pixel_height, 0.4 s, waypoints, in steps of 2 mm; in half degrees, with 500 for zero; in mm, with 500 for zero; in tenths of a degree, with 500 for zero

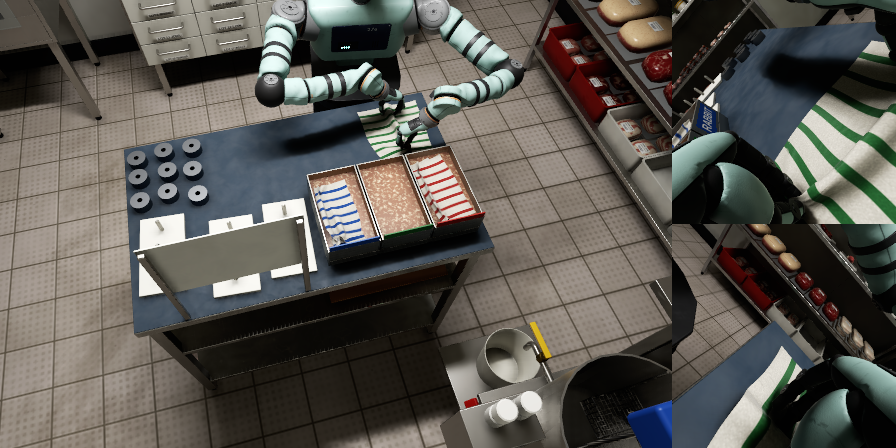R 185 1213 1133, 0 100 1, 97 -1 25, 33, tips 13 11 104, 18 62 105, 3 52 105. L 219 1196 981, 0 100 0, 97 1 25, 0, tips 13 -36 103, 16 -46 105, 4 -42 104. Base. Camera 2075, 0 87 50, 100 0 0

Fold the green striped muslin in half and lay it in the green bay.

R389110430500500500467t502524495i499486497m501493497 L404143440t502486494i501513494m500502499 B500500500
